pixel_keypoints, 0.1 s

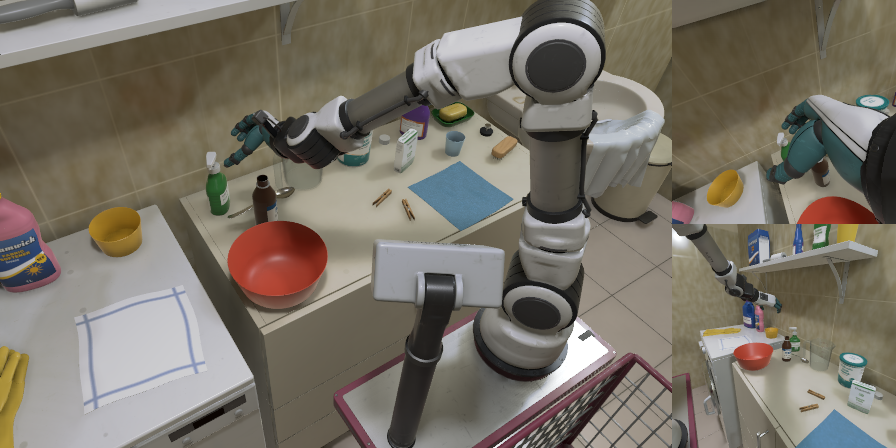R -196 -149 1032, -78 38 50, 7 -74 67, 69, tips 15 5 125, 21 89 125, 4 89 125, -12 90 122. Camera 934, 2 -71 -71

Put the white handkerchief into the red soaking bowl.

R420366492372436489382387494t500500500i500500500m500500500r500500500
